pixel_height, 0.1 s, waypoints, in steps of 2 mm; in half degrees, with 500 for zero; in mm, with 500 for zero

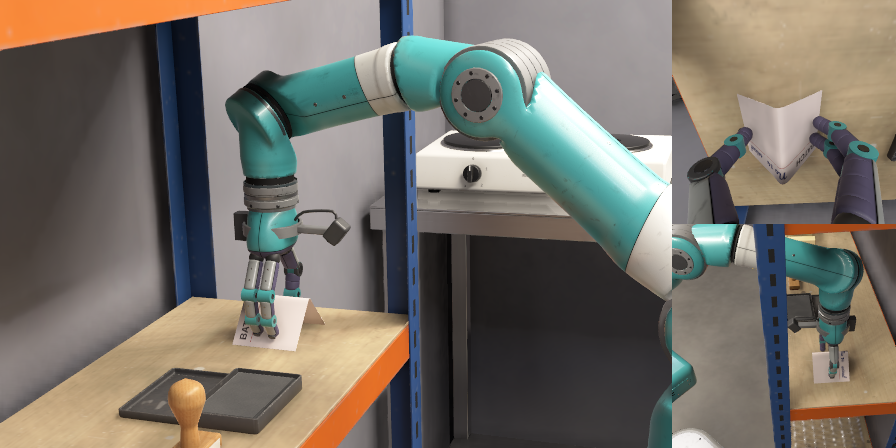R -81 407 1184, 0 100 -1, -35 -1 -94, 59, tips 0 -40 122, 10 35 123, -10 33 123. Camera 1380, -1 25 97, 100 4 0

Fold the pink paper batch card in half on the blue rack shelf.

R276312487500500500492t500504500i500495500m500495500
